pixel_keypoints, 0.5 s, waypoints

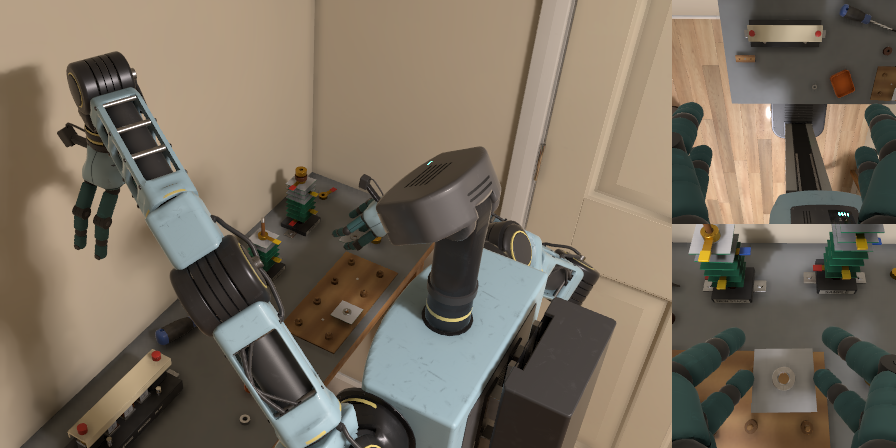R 33 12 1818, -63 31 71, 49 -55 68, 54, tips 19 -35 131, 19 35 131, -19 31 131, -19 -32 131. L -300 -7 1222, -3 77 64, 51 -54 67, 112, tips 19 66 131, 19 -66 131, -19 -66 131, -19 66 131. Base. Camera 1302, 3 -77 -64

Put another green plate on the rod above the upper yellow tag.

R486441477440486476460455479t500500500i500500500m500497500r500503500 L277387499318456500255530500 B500500500
